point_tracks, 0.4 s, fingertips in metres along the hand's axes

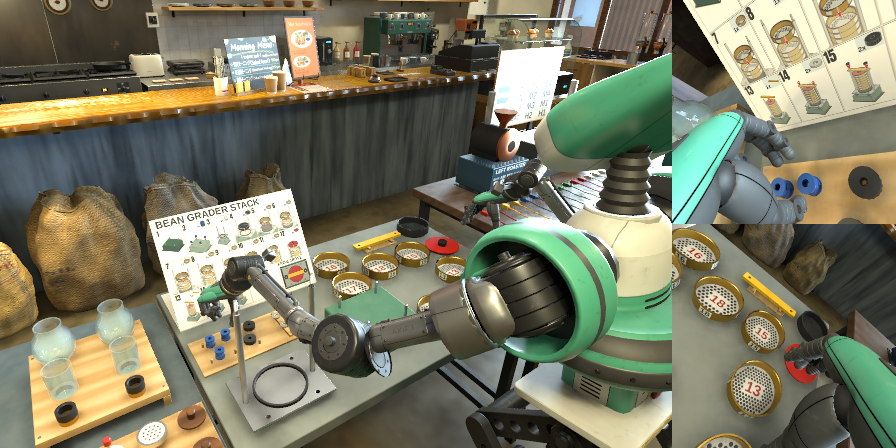R 408 13 1245, -1 89 45, -56 -38 73, 96, tips 15 -12 123, 21 106 124, 4 106 125, -13 107 122, -28 104 102. L -280 236 1108, -2 89 45, 86 24 -45, 37, tips 15 -21 124, 24 -73 125, 7 -73 125, -10 -40 66, -21 -39 60. Base. Camera 790, 1 -89 -45
0: (487.3, 188.1, 1.190)
1: (497.1, 235.9, 1.202)
2: (464.0, 219.8, 1.287)
3 thumb: (0.015, -0.012, 0.123)
4 index: (0.021, 0.106, 0.124)
5 middle: (0.004, 0.106, 0.125)
6 ring: (-0.013, 0.107, 0.122)
7 little: (-0.028, 0.104, 0.102)
10: (218.3, 277.1, 1.054)
11: (231.8, 321.1, 1.095)
12: (214.8, 313.3, 1.121)
13 thumb: (0.015, -0.021, 0.124)
14 index: (0.024, -0.073, 0.125)
15 middle: (0.007, -0.073, 0.125)
16 ring: (-0.010, -0.040, 0.066)
17 little: (-0.021, -0.039, 0.060)
base: (0.000, 0.000, 0.000)

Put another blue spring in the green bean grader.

0: (487.4, 188.1, 1.190)
1: (497.2, 236.0, 1.202)
2: (464.1, 219.8, 1.287)
10: (218.9, 285.8, 1.068)
11: (232.2, 328.9, 1.109)
12: (215.4, 321.1, 1.135)
13 thumb: (0.015, -0.020, 0.124)
17 little: (-0.021, -0.039, 0.059)
